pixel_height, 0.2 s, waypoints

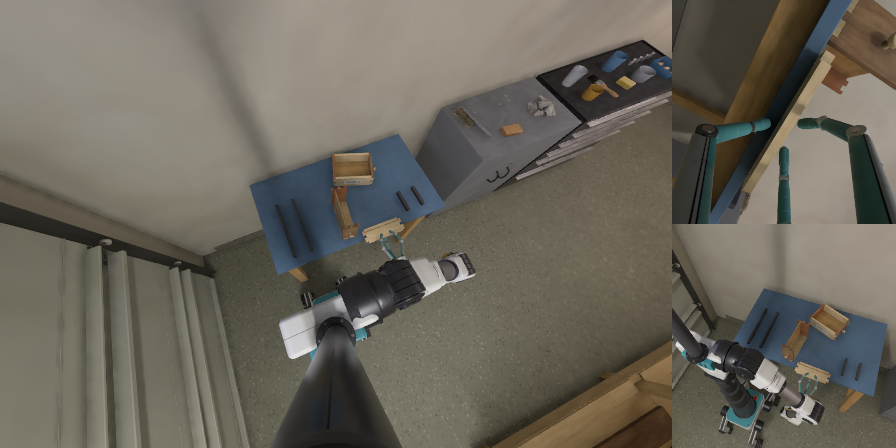R 276 1211 403, -36 0 93, 0 -100 0, 45, tips 0 -29 200, 25 15 199, -25 14 199. Base. Camera 1223, 0 93 36, 100 0 0

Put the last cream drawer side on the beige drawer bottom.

R385234012500500500482t500511500i491494500m509494500 B500500500
